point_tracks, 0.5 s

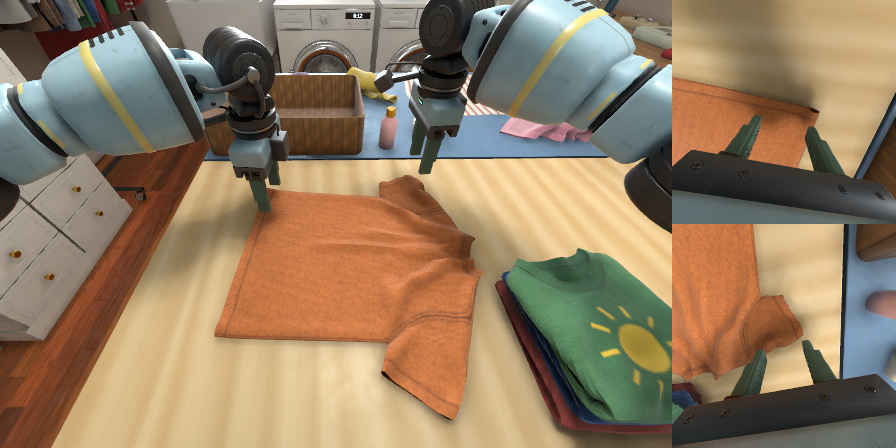R 159 -124 508, 1 67 74, -8 -74 67, 50. L -121 -59 492, 0 67 74, 8 -74 67, 62. Base. Camera 1172, 0 -67 -75
0: (436.8, 90.8, 0.419)
1: (425.4, 168.2, 0.484)
2: (414.4, 146.5, 0.531)
10: (254.0, 129.3, 0.402)
11: (273.9, 176.4, 0.519)
12: (262.8, 206.3, 0.465)
base: (0.000, 0.000, 0.000)

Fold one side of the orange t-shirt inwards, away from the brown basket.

0: (421.6, 103.1, 0.446)
1: (410.4, 174.6, 0.513)
2: (405.4, 153.1, 0.559)
10: (258.3, 122.0, 0.424)
11: (275.5, 170.9, 0.536)
12: (267.3, 193.6, 0.491)
